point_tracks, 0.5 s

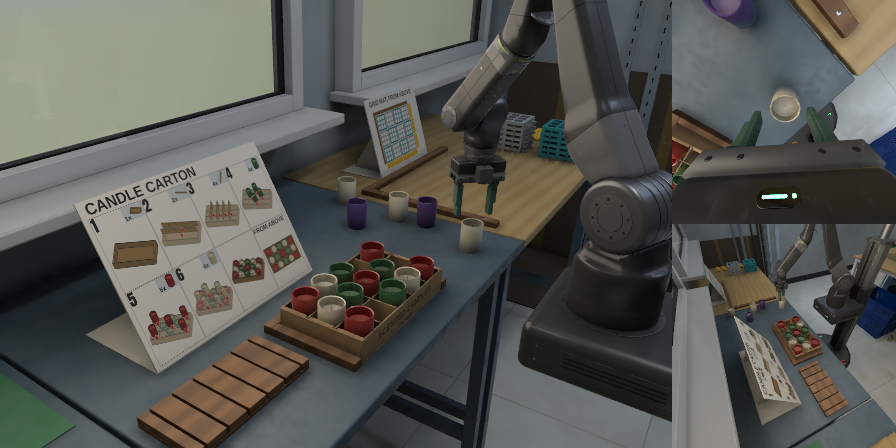R 309 -33 1339, -1 91 42, 98 -7 17, 64. Base. Camera 625, 1 -91 -41
0: (478.0, 157.6, 1.289)
1: (454.4, 209.5, 1.332)
2: (489.6, 207.2, 1.347)
base: (0.000, 0.000, 0.000)

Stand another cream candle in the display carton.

0: (477.7, 168.4, 1.297)
1: (454.2, 219.8, 1.340)
2: (489.3, 217.3, 1.354)
